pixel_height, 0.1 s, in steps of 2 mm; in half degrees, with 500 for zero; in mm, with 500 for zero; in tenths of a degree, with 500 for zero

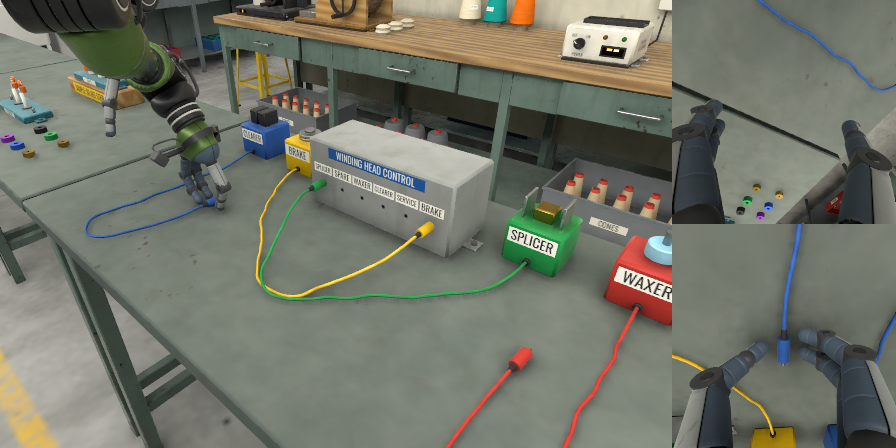R -250 427 775, 3 100 6, -76 -2 65, 33, tips 0 -26 145, 12 24 146, -12 24 146. L -419 316 929, 0 100 0, -35 0 -94, 126, tips 0 75 145, 12 -74 147, -12 -74 147. Base. Camera 1304, -1 54 84, 100 3 0

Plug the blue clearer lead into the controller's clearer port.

R209198438500500500492t500504500i500497500m500495500 L135116494
